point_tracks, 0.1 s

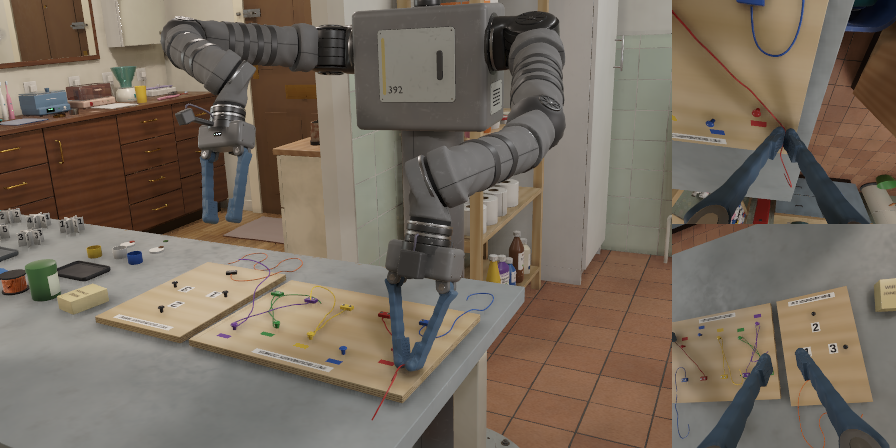R -201 -17 1207, -4 99 -12, -85 3 53, 37. L 101 188 942, -15 99 1, 82 13 -56, 0. Camera 487, -6 -96 -29
0: (225.1, 146.9, 1.220)
1: (233.8, 213.0, 1.192)
2: (209.1, 214.1, 1.222)
10: (421.3, 273.4, 0.941)
11: (414.6, 361.2, 0.937)
12: (401.8, 357.7, 0.948)

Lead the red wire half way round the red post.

0: (225.0, 147.0, 1.220)
1: (233.7, 213.0, 1.192)
2: (209.0, 214.2, 1.222)
10: (413.6, 274.6, 0.942)
11: (406.0, 362.6, 0.935)
12: (393.3, 359.1, 0.946)
